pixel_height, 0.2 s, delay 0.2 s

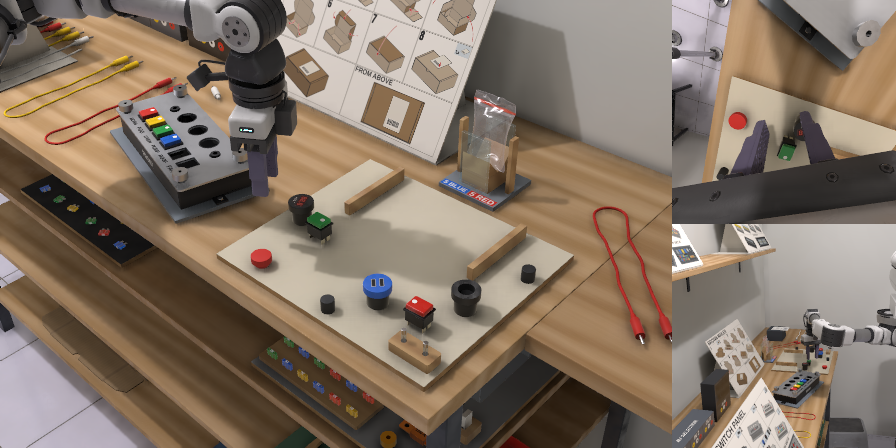R -120 642 967, -2 100 1, 20 0 98, 37. Base. Camera 736, -2 60 80, 100 4 0

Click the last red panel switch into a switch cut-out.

R327218089501441498500 B500500500
